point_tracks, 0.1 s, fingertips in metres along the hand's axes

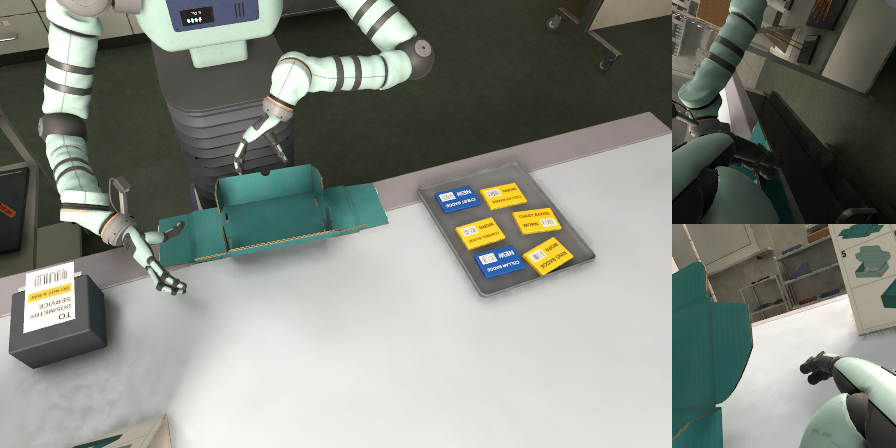R -275 57 830, 88 11 47, 21 79 -57, 81, tips 11 -31 89, 18 110 90, 3 110 91. L -160 -130 976, 11 83 55, 92 -29 26, 81, tips 13 10 103, 18 -89 104, 3 -89 106. Base. Camera 1541, 3 -59 -81
0: (115.7, 248.5, 0.773)
1: (186.5, 231.9, 0.859)
2: (187.7, 276.8, 0.801)
3 thumb: (0.011, -0.031, 0.089)
4 index: (0.018, 0.110, 0.090)
5 middle: (0.003, 0.110, 0.091)
10: (250.1, 110.6, 0.911)
11: (283.6, 157.9, 0.989)
12: (239.3, 169.6, 0.963)
13 thumb: (0.013, 0.010, 0.103)
14 index: (0.018, -0.089, 0.104)
15 middle: (0.003, -0.089, 0.106)
base: (0.000, 0.000, 0.000)

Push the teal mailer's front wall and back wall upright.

0: (117.6, 248.2, 0.776)
1: (188.3, 229.8, 0.858)
2: (189.6, 275.6, 0.804)
3 thumb: (0.013, -0.031, 0.089)
4 index: (0.018, 0.110, 0.089)
10: (249.7, 110.5, 0.912)
11: (283.2, 157.7, 0.990)
12: (238.9, 169.4, 0.964)
13 thumb: (0.013, 0.010, 0.104)
14 index: (0.017, -0.090, 0.104)
15 middle: (0.003, -0.089, 0.105)
